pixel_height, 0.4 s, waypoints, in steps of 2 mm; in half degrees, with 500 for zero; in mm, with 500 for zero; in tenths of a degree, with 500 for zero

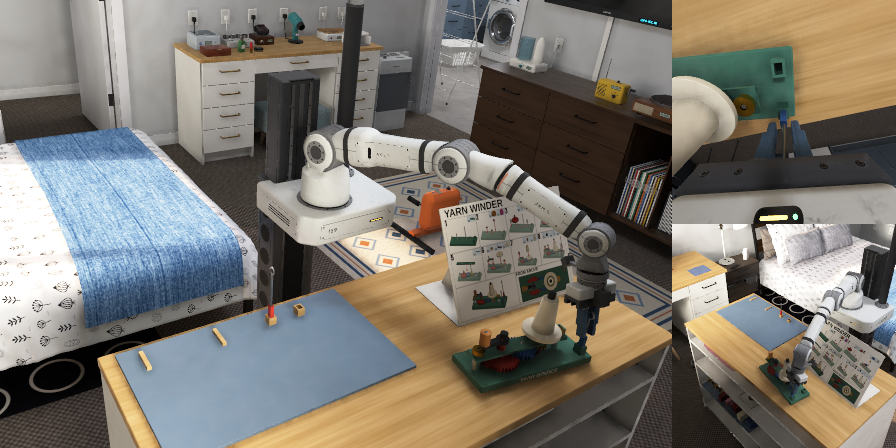R 654 864 1179, 8 98 -20, 92 0 40, 20. Base. Camera 1811, 4 47 88, 100 -8 0

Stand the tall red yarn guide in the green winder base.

R593289530500503500500 B500500500
